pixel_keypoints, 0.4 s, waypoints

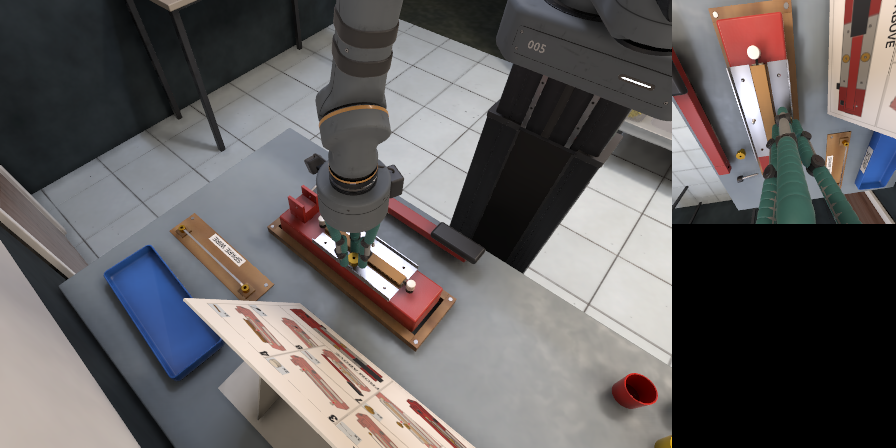R 31 56 677, 4 59 80, -13 80 -58, 21. Base. Camera 665, -3 -59 -80

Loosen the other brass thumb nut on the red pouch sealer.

R515484500518528506515568493 B500501500
